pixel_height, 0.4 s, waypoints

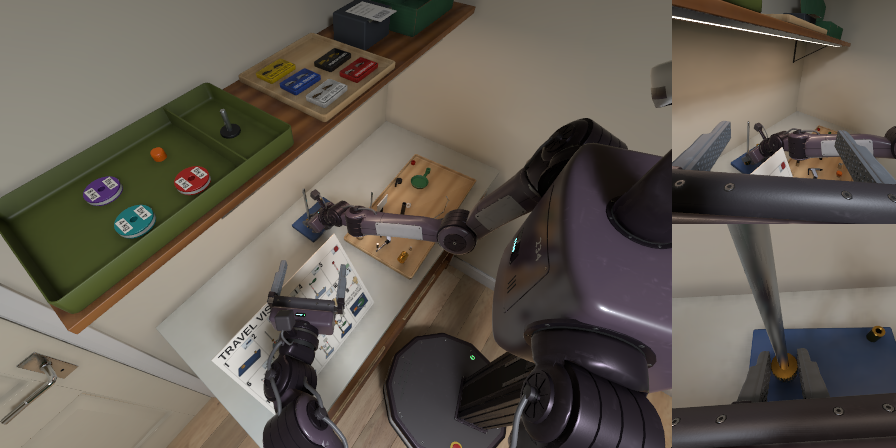R -141 940 693, -57 71 42, 59 0 80, 27. L -73 567 295, 12 8 99, 99 -3 -12, 110. Base. Camera 988, -4 81 58, 100 5 0

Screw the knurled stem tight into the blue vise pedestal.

R308219047500505500524 L312269420500500500500 B500500500
